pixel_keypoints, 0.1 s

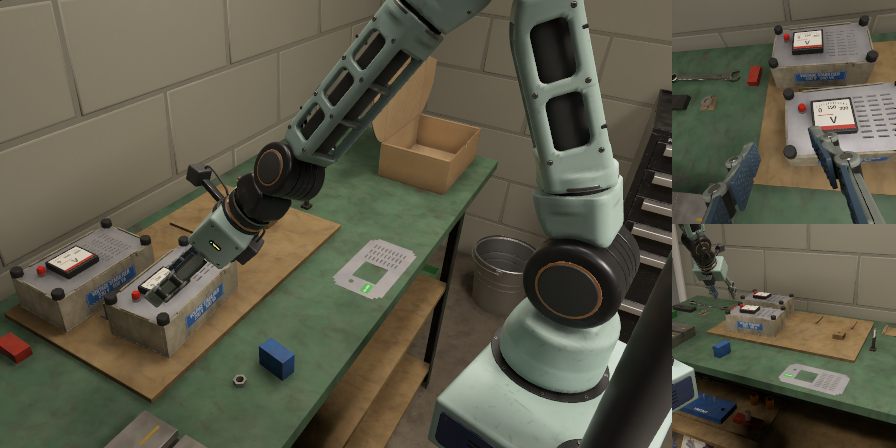R -248 84 810, -68 53 51, 23 -51 83, 60. Base. Camera 691, 5 -84 -53

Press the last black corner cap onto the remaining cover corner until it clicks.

R383502485324591485349544486
